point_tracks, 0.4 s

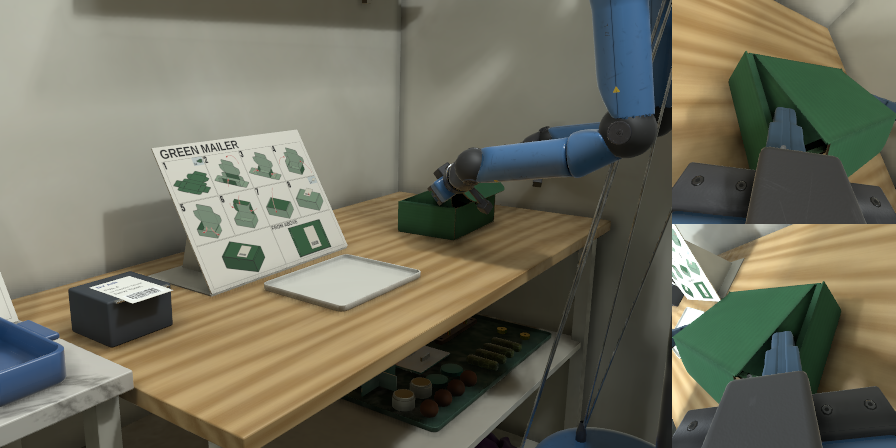R 382 -121 1860, -88 47 -6, 5 22 97, 0. L 247 -70 1660, -18 23 96, 80 -53 28, 0. Base. Camera 1255, 0 -97 -24
0: (514.9, 157.6, 1.867)
1: (477.0, 177.3, 1.851)
2: (476.0, 179.4, 1.870)
10: (454.8, 179.7, 1.545)
11: (440.6, 191.9, 1.663)
12: (434.3, 196.2, 1.657)
base: (0.000, 0.000, 0.000)

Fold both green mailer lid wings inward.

0: (514.3, 145.5, 1.877)
1: (479.8, 171.1, 1.864)
2: (478.9, 172.8, 1.884)
10: (449.1, 172.8, 1.539)
11: (438.9, 192.7, 1.653)
12: (432.8, 197.2, 1.647)
